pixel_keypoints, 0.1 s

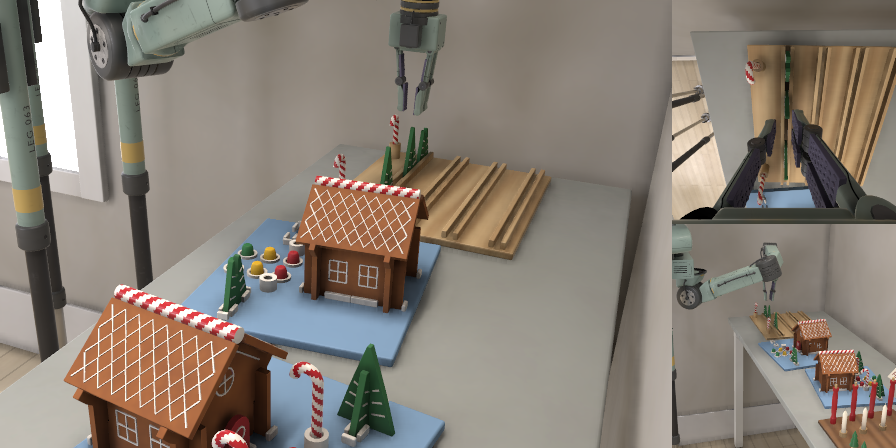R 131 -212 1307, -4 91 40, 92 19 -34, 20. Base. Camera 474, 3 -91 -40

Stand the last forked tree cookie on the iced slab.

R590212535573312534595315534 B500500500
